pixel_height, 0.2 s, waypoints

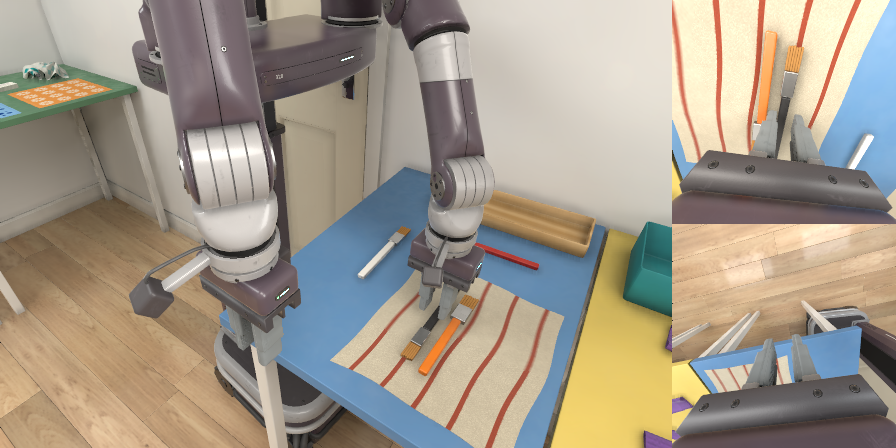R -87 369 292, 0 100 1, -79 -1 61, 24. L 160 476 451, 0 100 0, -80 0 60, 22. Base. Camera 518, 0 58 82, 100 0 0

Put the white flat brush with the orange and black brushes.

R258341150 L427278070500499500504 B500500500
